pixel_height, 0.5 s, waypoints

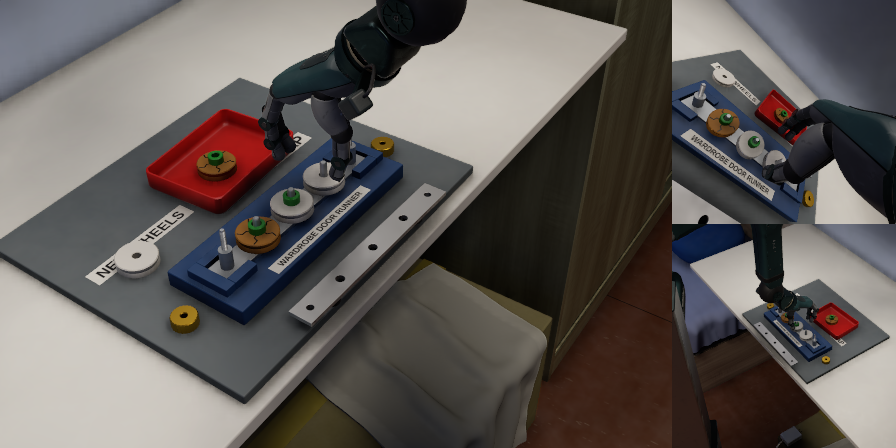R -47 550 752, -3 100 2, -81 -4 59, 54, tips 15 12 124, 24 81 125, 6 81 125. Base. Camera 639, -2 65 76, 100 3 0

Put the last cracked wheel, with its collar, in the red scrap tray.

R257205077500482500501t500500500i500500500m501500500 B500500500
